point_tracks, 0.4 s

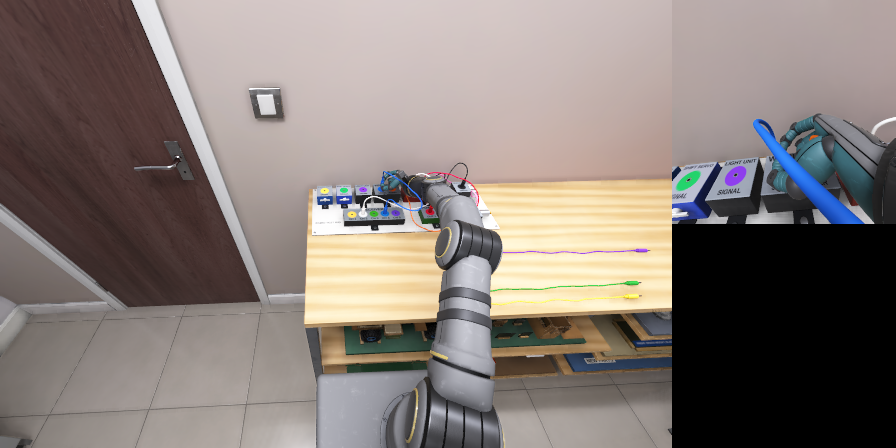R 155 -136 921, -76 22 62, 32 -70 64, 3, tips 15 26 91, 18 45 92, 6 38 53. Base. Camera 646, 0 -68 -73
0: (413.3, 171.4, 0.847)
1: (379.7, 185.2, 0.914)
2: (381.1, 181.2, 0.929)
3: (0.015, 0.026, 0.091)
4: (0.018, 0.045, 0.092)
5: (0.006, 0.038, 0.053)
base: (0.000, 0.000, 0.000)

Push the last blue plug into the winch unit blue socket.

0: (413.3, 172.7, 0.851)
1: (379.8, 186.0, 0.918)
2: (381.1, 182.5, 0.931)
3: (0.019, 0.052, 0.075)
4: (0.021, 0.023, 0.072)
5: (0.006, 0.038, 0.054)
